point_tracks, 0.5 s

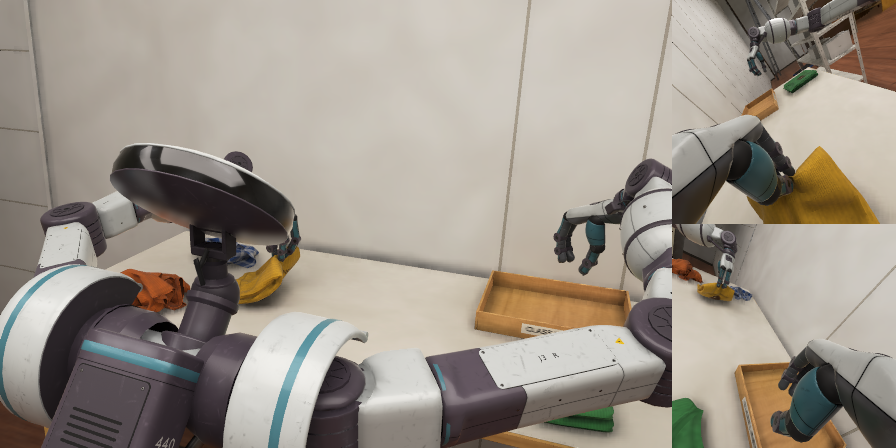R 530 81 1347, -9 90 42, -40 -42 81, 36, tips 22 30 153, 30 86 155, 6 86 154. L -147 77 1616, 9 96 27, -95 0 30, 0, tips 21 -45 153, 32 -62 155, 6 -63 154. Base. Camera 1487, 3 -95 -30
0: (588.2, 210.0, 1.297)
1: (583.3, 265.3, 1.324)
2: (565.1, 253.7, 1.370)
3: (0.022, 0.030, 0.153)
4: (0.030, 0.086, 0.155)
5: (0.006, 0.086, 0.154)
10: (274.6, 208.5, 1.584)
11: (276.2, 252.1, 1.619)
12: (283.2, 252.2, 1.613)
13: (0.021, -0.045, 0.153)
14: (0.032, -0.062, 0.155)
15: (0.006, -0.063, 0.154)
base: (0.000, 0.000, 0.000)

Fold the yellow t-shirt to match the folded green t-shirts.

0: (588.3, 209.9, 1.297)
1: (583.3, 265.3, 1.324)
2: (565.1, 253.7, 1.370)
3: (0.022, 0.029, 0.154)
10: (265.7, 189.6, 1.576)
11: (270.2, 234.0, 1.609)
12: (277.1, 233.6, 1.602)
13: (0.024, -0.068, 0.146)
14: (0.029, -0.046, 0.149)
15: (0.007, -0.057, 0.151)
